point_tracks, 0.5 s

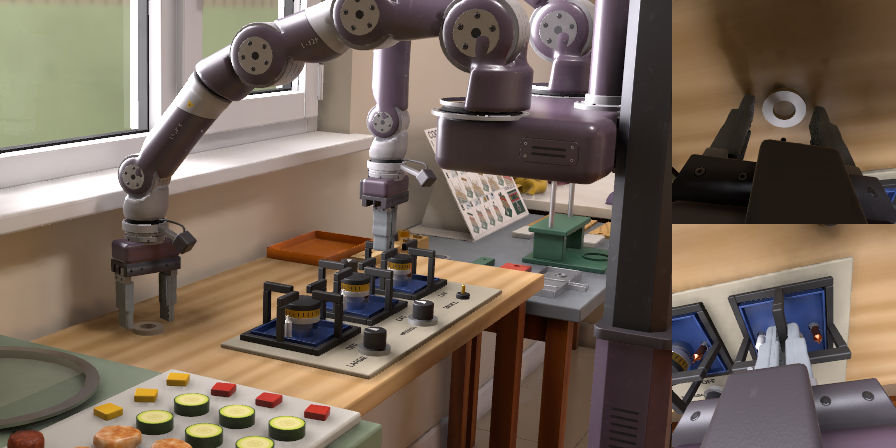R 87 35 1937, -3 98 20, 48 -17 86, 10. L -294 143 1659, -2 98 20, 77 -11 63, 62. Base. Camera 514, 3 -98 -21
0: (385.3, 177.0, 1.912)
1: (379.4, 243.9, 1.924)
2: (386.5, 241.0, 1.949)
10: (144.9, 239.4, 1.635)
11: (168.6, 310.7, 1.685)
12: (122.5, 319.4, 1.633)
base: (0.000, 0.000, 0.000)

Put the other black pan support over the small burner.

0: (384.9, 176.5, 1.912)
1: (380.3, 243.0, 1.927)
2: (385.4, 240.8, 1.946)
10: (145.1, 247.1, 1.637)
11: (168.5, 318.0, 1.687)
12: (122.5, 326.9, 1.636)
